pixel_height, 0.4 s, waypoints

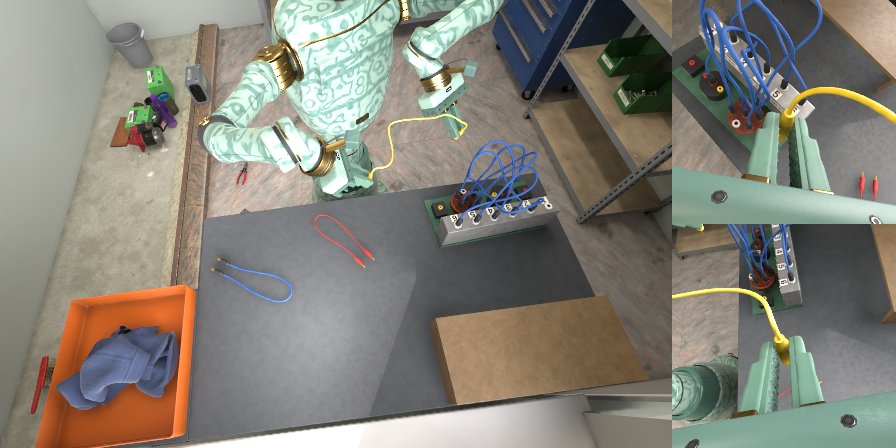R 19 587 403, 65 75 16, 23 1 -97, 11. L 255 656 583, 46 75 -48, -72 0 -69, 10. Base. Camera 1028, -6 89 45, 100 7 0

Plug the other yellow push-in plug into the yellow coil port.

R364179450500500498490 L457128373500500499490 B500500500
